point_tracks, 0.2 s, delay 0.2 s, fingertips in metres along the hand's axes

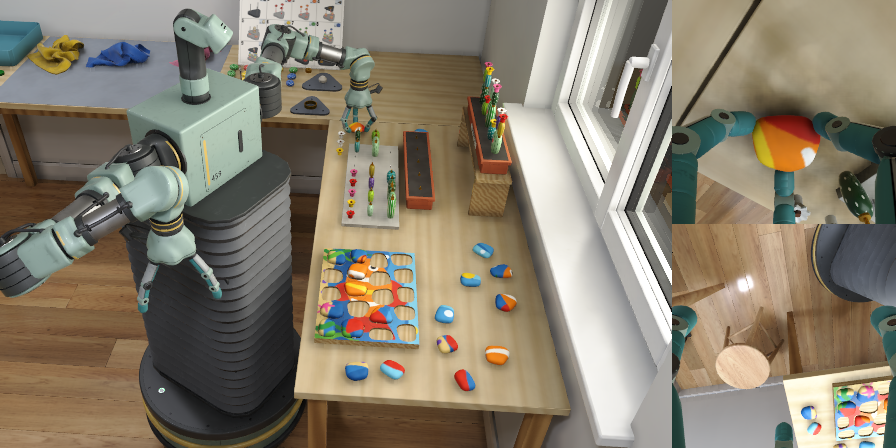R -315 122 1298, -2 78 63, 69 -44 58, 142, tips 0 -82 147, 71 41 147, -71 41 147. L 73 -340 2262, -2 78 63, 92 27 -30, 53, tips 0 34 146, 30 -17 146, -30 -17 146. Base. Camera 1181, 2 -78 -63
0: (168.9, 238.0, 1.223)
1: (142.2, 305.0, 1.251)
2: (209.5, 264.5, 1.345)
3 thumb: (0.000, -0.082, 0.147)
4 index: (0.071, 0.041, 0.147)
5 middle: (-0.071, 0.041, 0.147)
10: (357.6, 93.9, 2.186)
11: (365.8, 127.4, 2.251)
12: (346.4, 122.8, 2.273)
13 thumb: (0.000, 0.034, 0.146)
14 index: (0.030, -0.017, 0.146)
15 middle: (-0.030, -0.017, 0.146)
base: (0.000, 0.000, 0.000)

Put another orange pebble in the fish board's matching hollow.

0: (168.8, 238.2, 1.222)
1: (142.2, 305.1, 1.251)
2: (209.5, 264.5, 1.345)
10: (359.9, 78.7, 2.088)
11: (366.3, 113.8, 2.154)
12: (350.4, 109.8, 2.173)
13 thumb: (0.000, 0.026, 0.144)
14 index: (0.017, -0.010, 0.142)
15 middle: (-0.017, -0.010, 0.142)
